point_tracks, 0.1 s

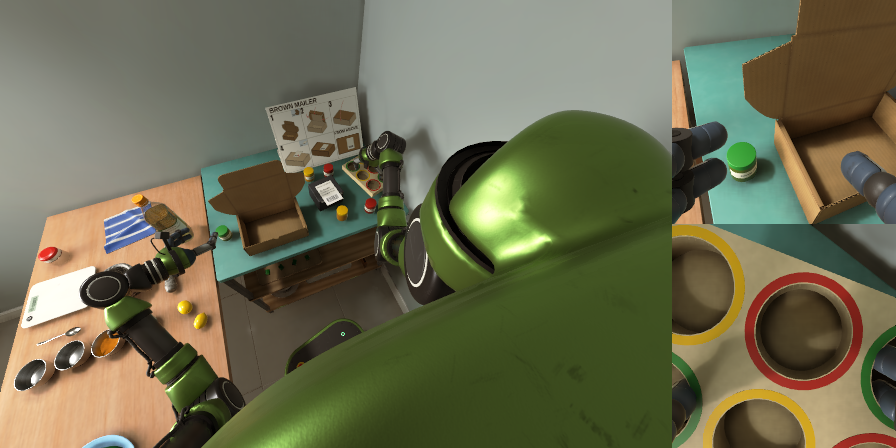R 142 -224 990, 10 29 95, 90 37 -21, 94, tips 0 -56 146, 12 56 147, -12 55 147. L -403 33 676, 4 -50 87, 100 4 -2, 65, tips 0 42 145, 12 -41 147, -12 -41 147. Base. Camera 1654, 0 -50 -87
0: (369.0, 155.4, 0.876)
1: (355.7, 167.0, 1.002)
2: (380.3, 175.6, 0.978)
3: (0.000, -0.056, 0.146)
4: (0.012, 0.056, 0.147)
5: (-0.012, 0.055, 0.147)
10: (172.1, 260.2, 0.572)
11: (213.0, 234.9, 0.675)
12: (184.6, 233.7, 0.677)
13: (0.000, 0.042, 0.145)
14: (0.012, -0.041, 0.147)
15: (-0.012, -0.041, 0.147)
base: (0.000, 0.000, 0.000)

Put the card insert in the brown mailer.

0: (364.1, 159.0, 0.844)
1: (350.5, 172.8, 0.965)
2: (373.8, 177.0, 0.953)
3: (0.000, -0.044, 0.147)
4: (0.012, 0.045, 0.148)
5: (-0.012, 0.046, 0.148)
10: (172.0, 260.2, 0.572)
11: (213.1, 234.9, 0.675)
12: (184.4, 233.7, 0.677)
13: (0.000, 0.043, 0.145)
14: (0.012, -0.042, 0.147)
15: (-0.012, -0.042, 0.147)
